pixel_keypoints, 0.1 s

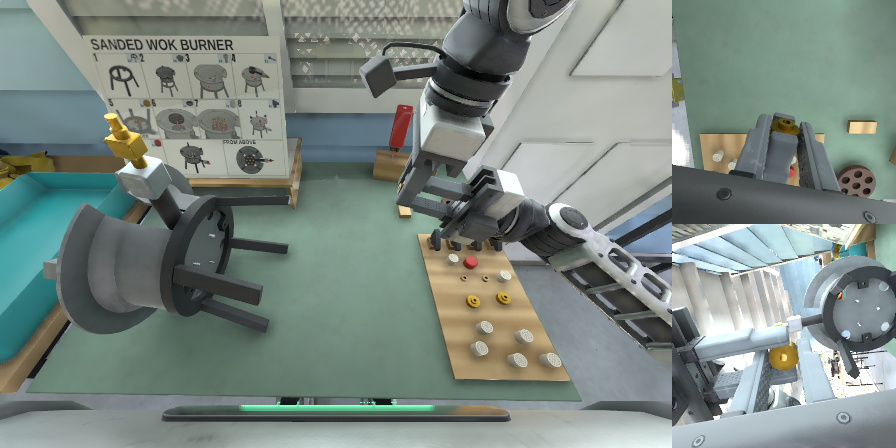R 105 -47 322, -96 -27 1, -15 58 80, 25. L 101 -51 320, -14 59 80, 22 -77 60, 25. Base. Head 0 52. Camera 496, 0 -62 -79

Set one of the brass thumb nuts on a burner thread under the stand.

R652483500574443533569457471 L616317500570424517569468481 B500500500 E501499
